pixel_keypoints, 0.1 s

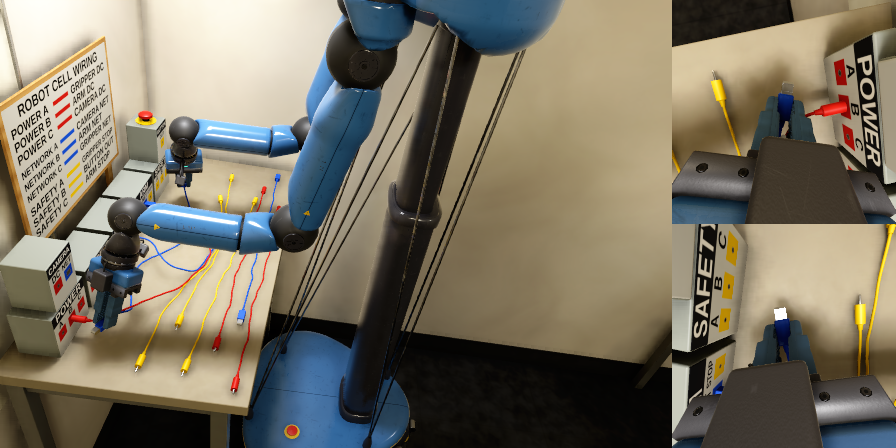R -440 -124 1453, -26 49 83, 94 -7 33, 15. L -468 193 1021, -30 93 22, -90 -36 26, 15. Base. Camera 1711, 15 -80 -58

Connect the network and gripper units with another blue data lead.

R348403486342441486349439484 L289550508272624510278631511 B500500500
